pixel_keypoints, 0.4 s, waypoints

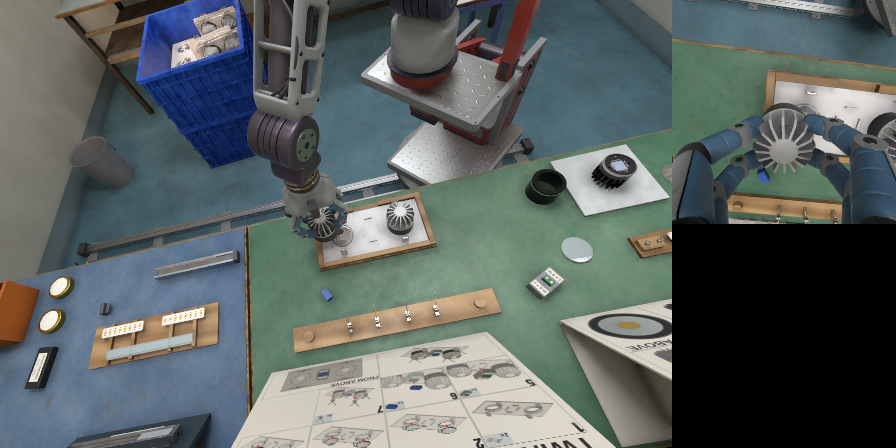R -31 -5 657, 17 46 87, 94 -34 0, 36, tips 18 -26 145, 18 26 145, -18 26 145, -18 -26 145. Base. Camera 655, -17 -46 -87

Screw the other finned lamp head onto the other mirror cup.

R489450506492505500507487510t500530487i500458478m500458478r500542479 B500500500
